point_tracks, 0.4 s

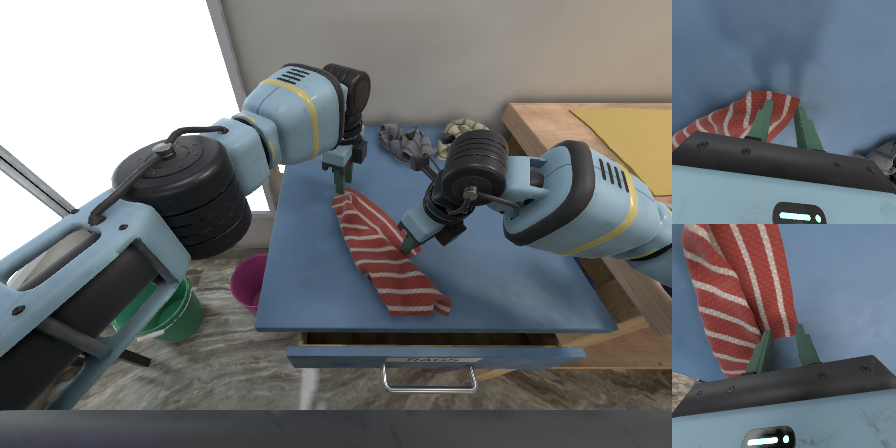R 151 35 502, -9 50 86, 84 -43 34, 30. L 18 -94 600, 3 63 78, 41 -72 56, 31. Base. Head 0 52. Camera 570, 0 -62 -79
0: (441.5, 206.8, 0.398)
1: (403.9, 247.1, 0.494)
2: (423.1, 235.3, 0.510)
10: (342.7, 135.9, 0.507)
11: (347.2, 175.3, 0.615)
12: (338.4, 189.2, 0.586)
base: (0.000, 0.000, 0.000)
head: (0.000, 0.906)

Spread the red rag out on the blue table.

0: (436.2, 212.6, 0.410)
1: (400.4, 250.8, 0.506)
2: (419.4, 239.2, 0.523)
10: (335.6, 141.3, 0.520)
11: (345.8, 179.6, 0.625)
12: (339.2, 194.1, 0.595)
